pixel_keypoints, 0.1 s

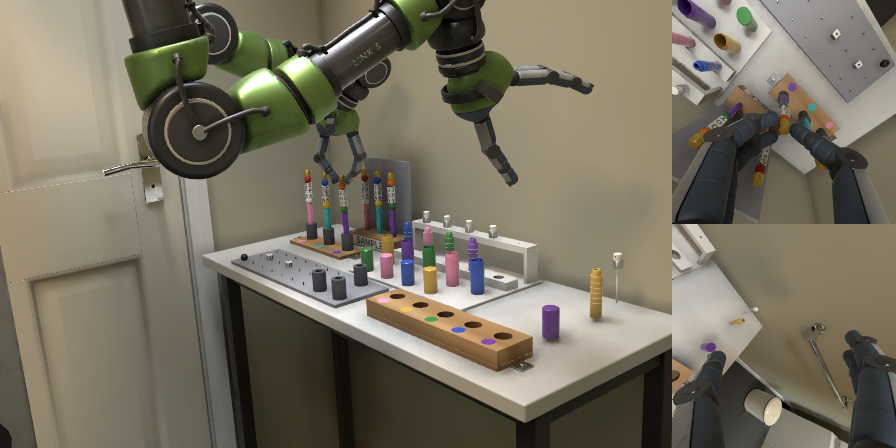R 274 -124 924, 81 45 38, 55 -80 -24, 126, tips 0 -75 146, 12 74 147, -12 74 147. L 12 -101 1454, 8 97 24, -96 1 28, 12, tips 0 15 145, 12 -14 147, -12 -13 146. Base. Camera 416, -7 -97 -24

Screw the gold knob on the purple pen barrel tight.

R638289500i500500500m500500500 L500340501495427499513426502t500500500i500500500m500499500 B500500500
